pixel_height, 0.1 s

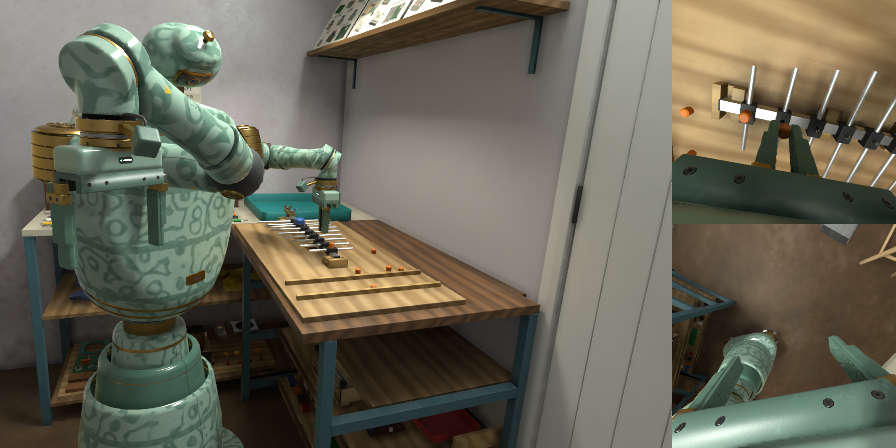R -259 169 540, 0 100 0, -47 0 -89, 110. L -19 334 1366, 0 100 0, -37 0 93, 15. Base. Camera 440, 1 23 97, 100 -6 0

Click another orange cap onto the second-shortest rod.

R116245271 L323227106500500500485 B500500500
